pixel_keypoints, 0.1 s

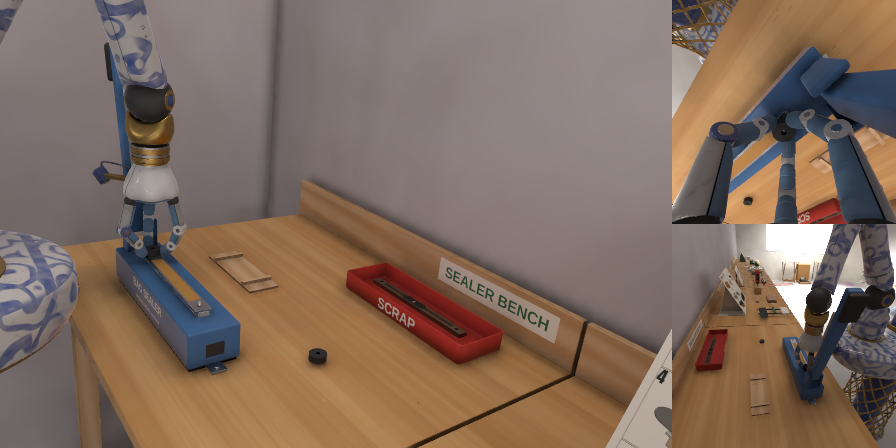R -312 40 1012, -9 94 33, 66 -19 72, 20, tips 0 -18 146, 17 2 145, -13 14 145. Base. Camera 490, 9 -94 -33

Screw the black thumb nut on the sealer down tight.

R317432500305538498329529501t500498500i502501500m499500500 B500500500
